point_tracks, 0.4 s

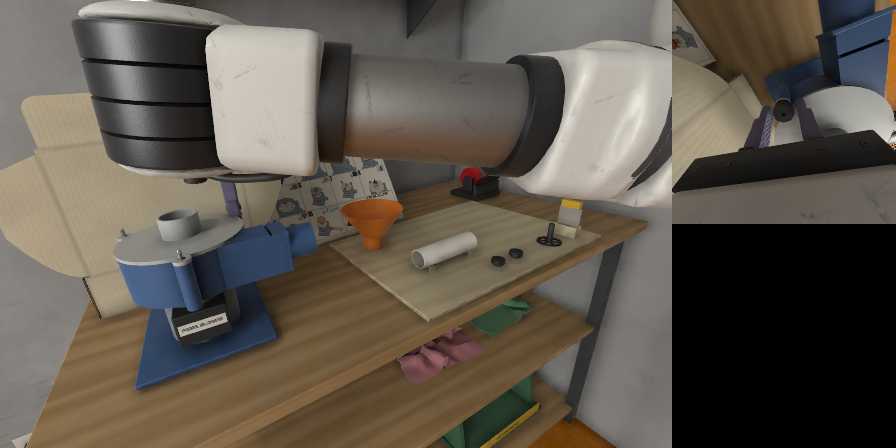R -191 -33 572, 9 93 36, 30 32 -90, 34. Base. Camera 362, -9 -93 -36
0: (217.3, 138.9, 0.529)
1: (232.3, 201.4, 0.596)
2: (232.2, 209.0, 0.547)
base: (0.000, 0.000, 0.000)

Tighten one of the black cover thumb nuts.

0: (217.5, 138.8, 0.529)
1: (221.3, 204.4, 0.582)
2: (243.7, 205.6, 0.560)
